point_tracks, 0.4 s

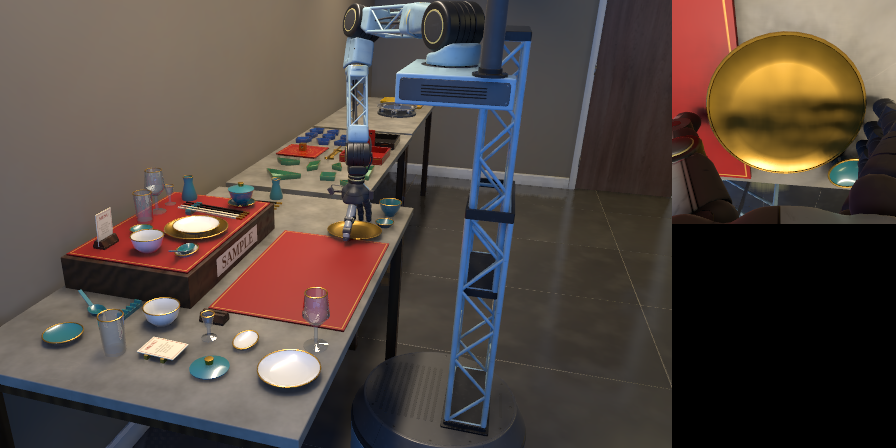R 65 18 2157, -3 94 33, 27 -31 91, 152, tips 0 -115 160, 30 113 163, 0 113 163, -30 114 163. Base. Camera 826, 2 -93 -37
0: (354.5, 196.4, 2.118)
1: (347.2, 235.8, 2.079)
2: (358.4, 220.7, 2.236)
3: (0.000, -0.115, 0.160)
4: (0.030, 0.113, 0.163)
5: (0.000, 0.113, 0.163)
6: (-0.030, 0.114, 0.163)
base: (0.000, 0.000, 0.000)

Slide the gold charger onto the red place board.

0: (354.5, 195.9, 2.117)
1: (347.1, 235.3, 2.078)
2: (358.4, 220.2, 2.235)
3: (0.000, -0.106, 0.166)
4: (0.030, 0.106, 0.167)
5: (0.000, 0.106, 0.167)
6: (-0.030, 0.106, 0.167)
